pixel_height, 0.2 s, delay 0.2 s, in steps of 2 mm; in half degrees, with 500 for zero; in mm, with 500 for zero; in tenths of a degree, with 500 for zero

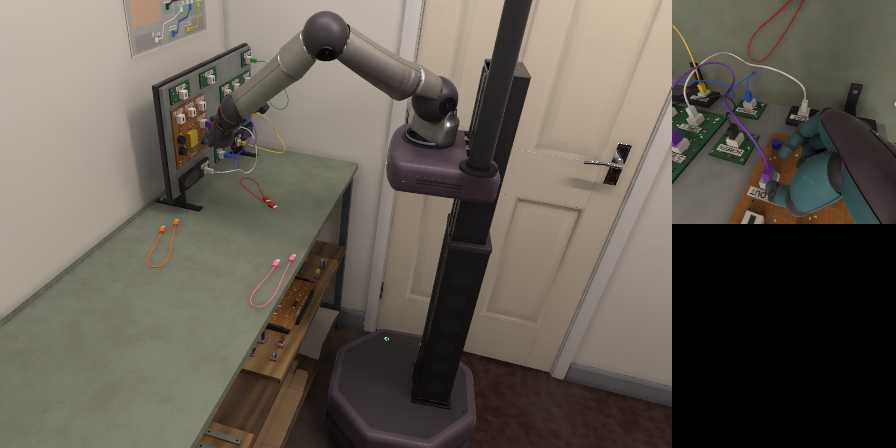R -329 575 1418, -58 6 81, 8 100 -2, 16, tips 15 25 124, 15 69 125, 7 44 70, -10 41 63, -22 40 58. Base. Camera 1667, 4 53 85, 100 -7 0

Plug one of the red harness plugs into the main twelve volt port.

R219129547500500500500t500500500i500500500m499500503r500500502l501500502 B500500500
